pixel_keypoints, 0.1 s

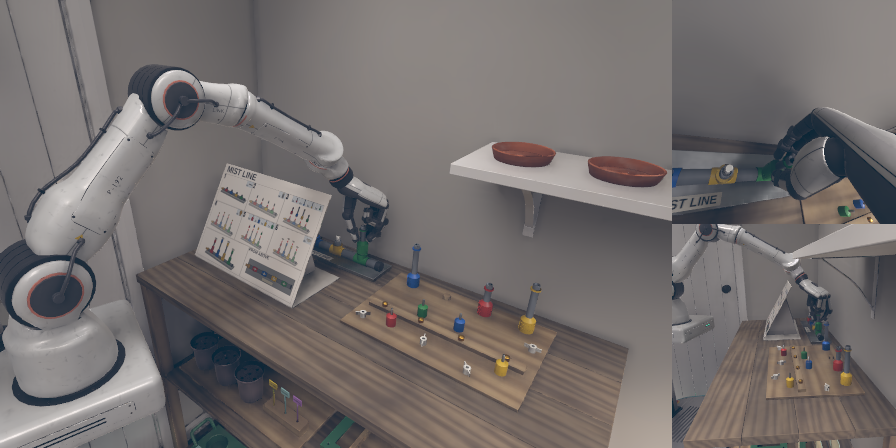R 76 30 1214, -2 91 41, 92 -14 37, 17, tips 21 47 176, 33 84 178, 9 85 177, -14 60 81, -31 59 74. Base. Camera 639, 2 -91 -41

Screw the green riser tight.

R527456498520517495532511504t500498500i500504500m500503500r500498507l501498506 B500500500
